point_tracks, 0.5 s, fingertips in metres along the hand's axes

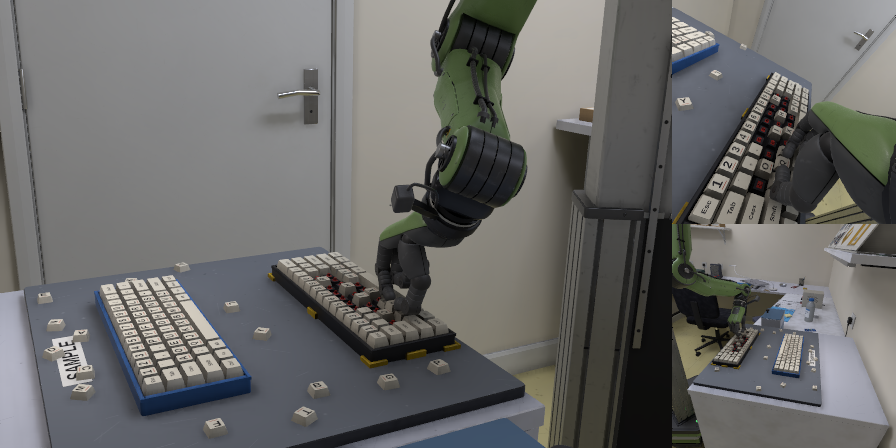R 70 99 851, -13 96 26, -34 -29 89, 5, tips 18 31 106, 18 58 108, 7 43 69, -10 41 61. Base. Camera 364, 1 -96 -28
0: (409.7, 209.4, 0.820)
1: (398.5, 311.5, 0.840)
2: (389.7, 303.3, 0.862)
3 thumb: (0.018, 0.031, 0.106)
4 index: (0.018, 0.058, 0.108)
5 middle: (0.007, 0.043, 0.069)
6 ring: (-0.010, 0.041, 0.061)
base: (0.000, 0.000, 0.000)

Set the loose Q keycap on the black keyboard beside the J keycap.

0: (410.0, 209.6, 0.820)
1: (399.4, 312.6, 0.838)
2: (389.0, 302.8, 0.864)
3 thumb: (0.018, 0.027, 0.108)
4 index: (0.018, 0.062, 0.109)
